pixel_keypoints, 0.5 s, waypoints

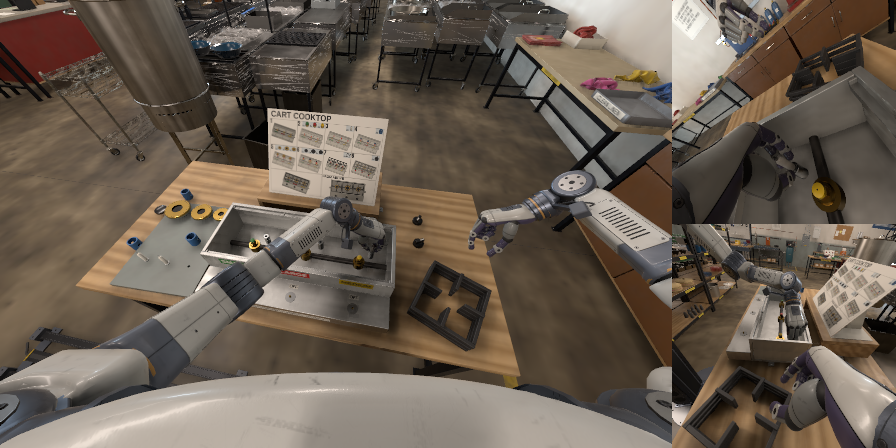R 389 65 598, -23 88 41, -89 -36 28, 17, tips 15 24 124, 15 70 125, 6 43 74, -10 40 66, -21 39 59. L 120 80 762, 7 62 78, -99 11 1, 10, tips 15 -35 123, 25 -62 125, 6 -58 123, -10 -42 60, -21 -40 54. Base. Head 0 52. Camera 1523, 0 -62 -79

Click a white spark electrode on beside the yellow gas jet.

R668474501649538503638532499t500500500i500499500m500500500r500500500l500500500 L537501501527535501541533501t500509501i499494500m500491503r500501504l500501509 B500500500
